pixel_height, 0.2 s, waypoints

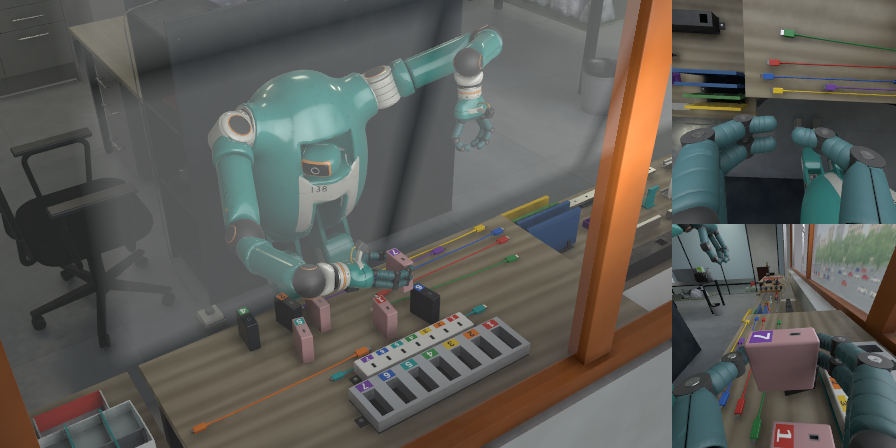R 100 1069 1428, 83 22 51, 52 0 -85, 65, tips 0 -43 145, 12 39 146, -12 40 146. L 321 988 1814, 8 99 -13, -85 0 -52, 14, tips 0 16 130, 12 -15 131, -12 -15 131. Base. Camera 1233, -2 55 83, 100 4 0

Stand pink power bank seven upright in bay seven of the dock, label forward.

R396263165500500500486t500534491i500472494m500472494 L471148246t500500500i500501500m500501500 B506494500
